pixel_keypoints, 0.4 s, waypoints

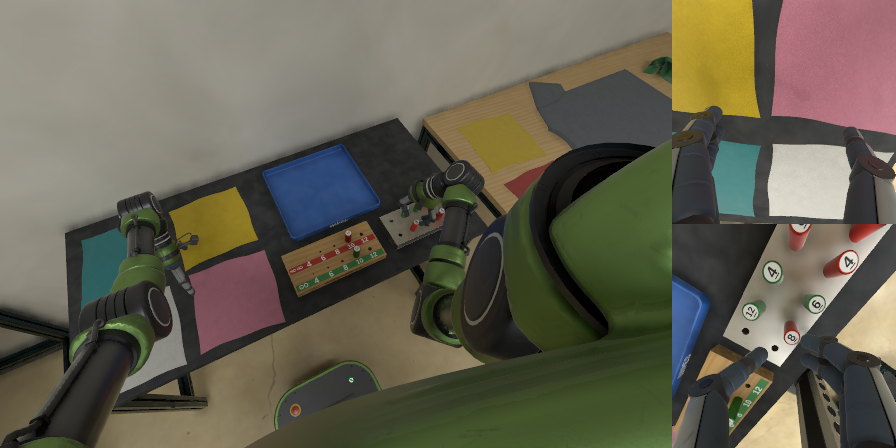R 247 -24 972, -1 50 87, 90 38 -21, 35, tips 0 -27 146, 12 26 146, -12 26 147. L -445 132 918, 0 50 86, 43 78 -45, 126, tips 0 75 145, 12 -74 147, -12 -74 147. Base. Camera 945, 0 -50 -86

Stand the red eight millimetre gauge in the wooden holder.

R586467544568492540587503538t500500500i500500500m500500500 L330540500 B500500500
